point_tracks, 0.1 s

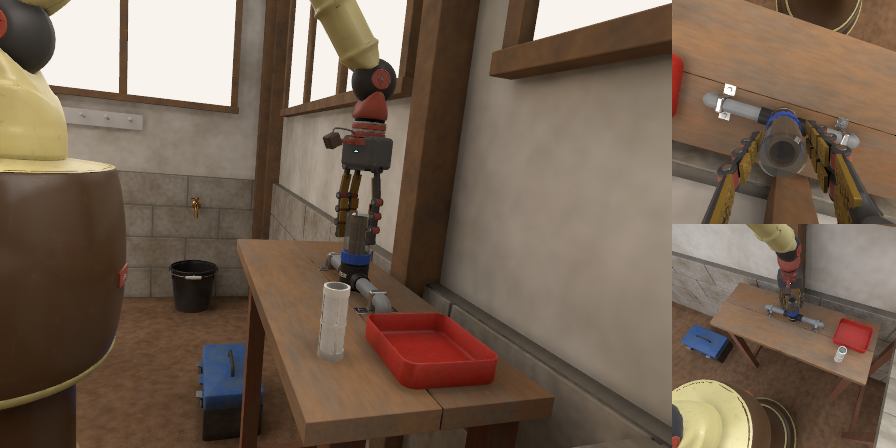R 43 13 846, -10 98 17, -59 -19 78, 61. Camera 270, 10 -98 -17
0: (363.8, 167.3, 0.826)
1: (371.0, 234.1, 0.814)
2: (344.3, 225.6, 0.877)

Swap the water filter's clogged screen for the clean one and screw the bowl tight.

0: (363.8, 167.0, 0.826)
1: (361.7, 233.7, 0.806)
2: (352.6, 225.5, 0.885)
